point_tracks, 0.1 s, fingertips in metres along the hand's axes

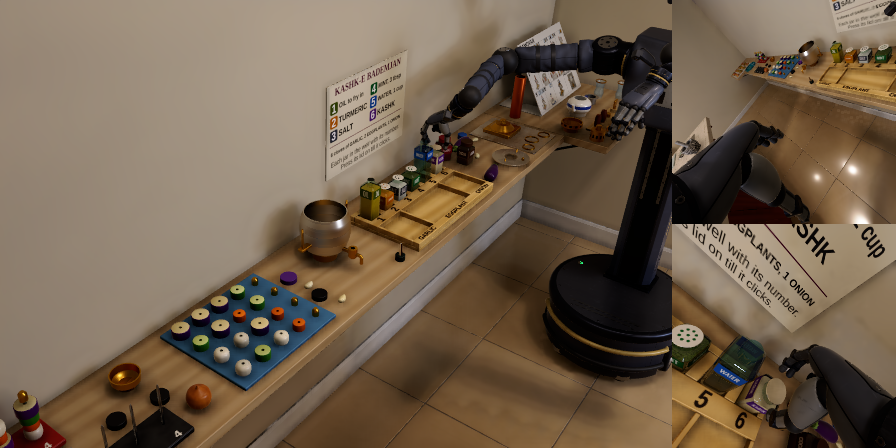R 336 -271 2432, 4 80 60, -79 -34 51, 56, tips 15 11 124, 24 82 125, 6 82 126, -10 40 66, -21 39 59. L 793 -259 1976, -1 85 53, 87 -26 43, 96, tips 15 12 123, 21 -106 124, 4 -106 125, -13 -107 122, -28 -104 102. Base. Camera 1192, 1 -85 -53
0: (436.4, 110.5, 2.360)
1: (444.6, 145.6, 2.413)
2: (425.3, 139.2, 2.452)
3 thumb: (0.015, 0.011, 0.124)
4 index: (0.024, 0.082, 0.125)
5 middle: (0.006, 0.082, 0.126)
6 ring: (-0.010, 0.040, 0.066)
7 little: (-0.021, 0.039, 0.059)
10: (635.6, 86.5, 1.912)
11: (640.1, 123.8, 2.001)
12: (610.6, 132.5, 1.951)
13 thumb: (0.015, 0.012, 0.123)
14 index: (0.021, -0.106, 0.124)
15 middle: (0.004, -0.106, 0.125)
16 ring: (-0.013, -0.107, 0.122)
17 little: (-0.028, -0.104, 0.102)
base: (0.000, 0.000, 0.000)

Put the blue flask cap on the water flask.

0: (440.0, 103.0, 2.361)
1: (447.1, 137.6, 2.418)
2: (429.3, 132.2, 2.450)
3 thumb: (0.015, 0.016, 0.124)
4 index: (0.024, 0.078, 0.125)
5 middle: (0.006, 0.077, 0.126)
6 ring: (-0.010, 0.041, 0.066)
7 little: (-0.021, 0.039, 0.060)
10: (635.7, 86.4, 1.912)
11: (640.1, 123.7, 2.001)
12: (610.7, 132.4, 1.951)
base: (0.000, 0.000, -0.001)
